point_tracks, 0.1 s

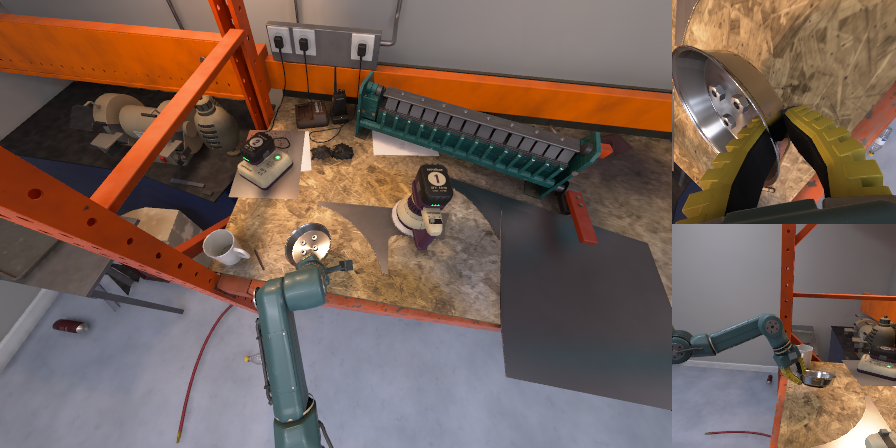R -56 116 653, -1 -1 100, 51 86 2, 2. Base. Head 10 62. Camera 896, 0 -47 -88
0: (311.8, 272.9, 0.533)
1: (313.6, 260.0, 0.653)
2: (317.5, 266.5, 0.653)
base: (0.000, 0.000, 0.000)
head: (0.176, 1.084)

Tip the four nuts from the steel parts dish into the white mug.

0: (306.5, 276.2, 0.515)
1: (309.3, 257.3, 0.632)
2: (314.4, 262.3, 0.635)
